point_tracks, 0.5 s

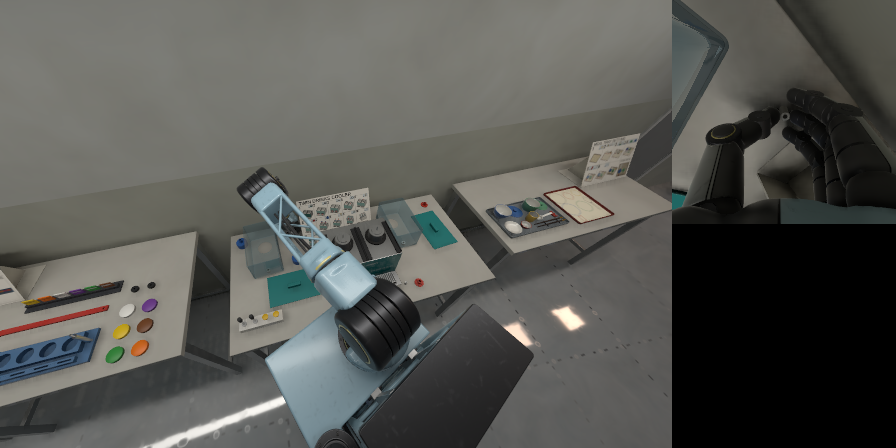R -271 48 1412, 8 53 84, 56 -73 40, 11, tips 0 -17 176, 30 12 178, 0 17 178, -30 9 178. Base. Camera 1158, 0 -63 -78
0: (286.1, 220.2, 1.311)
1: (289.6, 232.6, 1.406)
2: (292.8, 228.8, 1.419)
3: (0.000, -0.017, 0.176)
4: (0.030, 0.012, 0.178)
5: (0.000, 0.017, 0.178)
6: (-0.030, 0.009, 0.178)
base: (0.000, 0.000, 0.000)

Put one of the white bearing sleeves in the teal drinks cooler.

0: (285.3, 217.0, 1.289)
1: (289.4, 229.0, 1.386)
2: (291.5, 226.6, 1.394)
3: (0.000, -0.010, 0.174)
4: (0.030, 0.008, 0.177)
5: (0.000, 0.014, 0.177)
6: (-0.030, 0.004, 0.177)
